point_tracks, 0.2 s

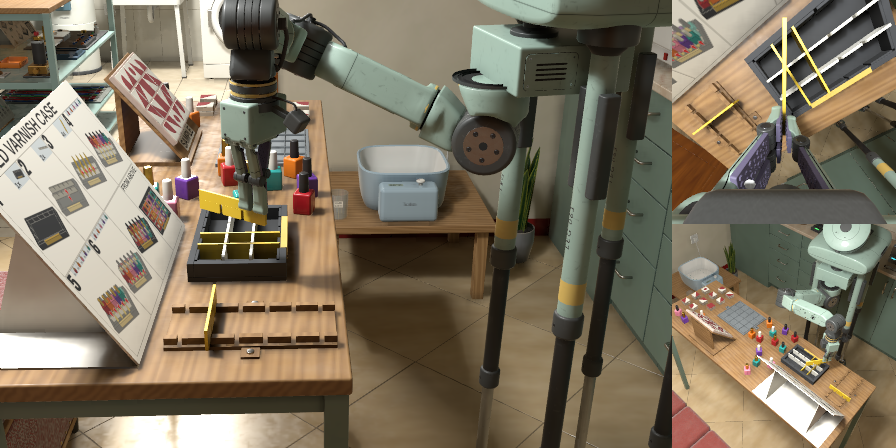R -113 -36 1163, -1 92 40, 54 -33 77, 3. Base. Camera 562, 1 -92 -40
0: (253.2, 115.9, 1.115)
1: (250.5, 200.4, 1.154)
2: (260.5, 195.4, 1.172)
base: (0.000, 0.000, 0.000)

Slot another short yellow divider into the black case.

0: (255.9, 109.6, 1.144)
1: (255.6, 192.1, 1.184)
2: (262.2, 187.5, 1.201)
